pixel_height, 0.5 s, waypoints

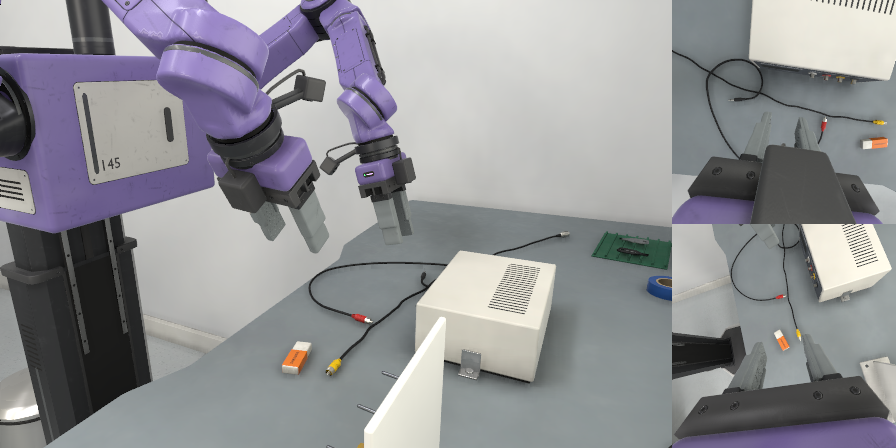R -50 170 523, 25 85 46, 83 6 -55, 52. L 97 250 751, 24 96 -12, -51 2 -86, 36. Camera 368, -1 30 95, 100 2 0

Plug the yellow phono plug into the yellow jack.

R301250170481497502500 L408220131501501499503
